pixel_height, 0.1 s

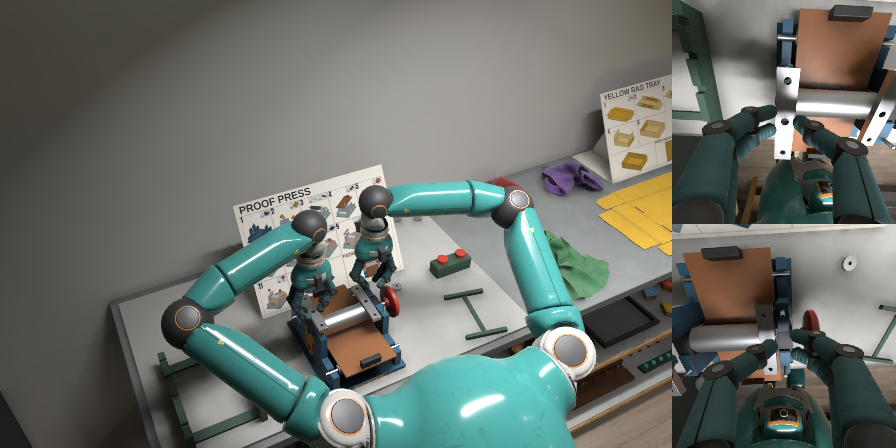R 81 1000 1026, 0 100 0, 89 0 45, 15, tips 0 -16 145, 12 16 147, -12 16 146. L -55 1000 940, 0 100 -1, 90 0 44, 17, tips 0 18 145, 12 -16 146, -12 -16 146. Base. Camera 1177, 0 63 78, 100 0 0

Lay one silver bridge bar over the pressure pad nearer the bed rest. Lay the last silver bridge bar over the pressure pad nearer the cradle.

R371281177500507500509t500493500i500507500m500507500 L312308178500500500485t500488495i500508497m500509497 B500500500
